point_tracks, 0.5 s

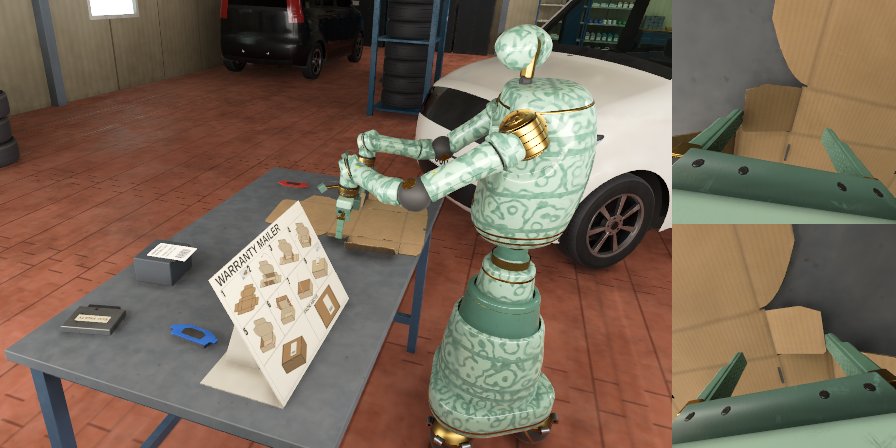R 90 -112 1952, -16 91 38, 22 -35 91, 110. L 24 7 1695, -12 86 50, 23 -47 85, 110. Base. Camera 1571, 4 -90 -43
0: (364.2, 163.7, 1.906)
1: (355.4, 198.8, 1.893)
2: (361.5, 188.8, 2.011)
10: (346.8, 193.0, 1.635)
11: (346.1, 216.2, 1.751)
12: (337.7, 234.6, 1.639)
base: (0.000, 0.000, 0.000)

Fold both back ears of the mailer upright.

0: (365.5, 163.0, 1.940)
1: (356.2, 195.6, 1.902)
2: (361.7, 191.8, 2.027)
10: (344.7, 199.2, 1.608)
11: (345.7, 215.8, 1.735)
12: (337.1, 240.5, 1.637)
